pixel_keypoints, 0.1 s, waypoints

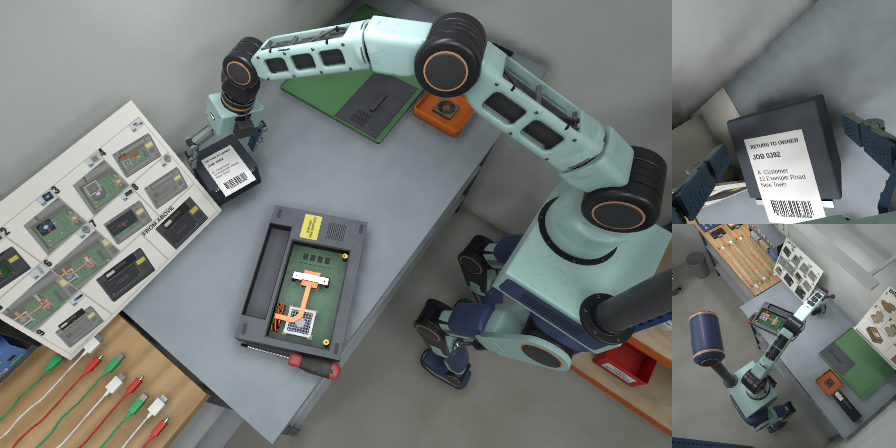R -258 -156 991, -36 46 81, 77 -34 54, 138. Base. Camera 884, 0 -45 -89

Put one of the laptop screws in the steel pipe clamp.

R396348505354411503416386505 B500500500
